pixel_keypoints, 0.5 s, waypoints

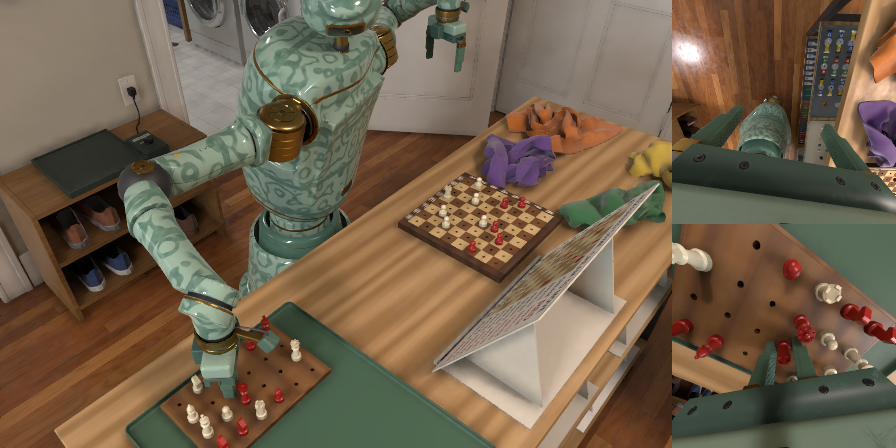R -182 275 964, 3 77 64, 4 64 -77, 23. L 314 -477 1630, 3 77 64, 56 51 -65, 110. Base. Camera 1630, -3 -77 -64

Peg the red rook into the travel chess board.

R382666496395725487393740505 L609194500 B500500500
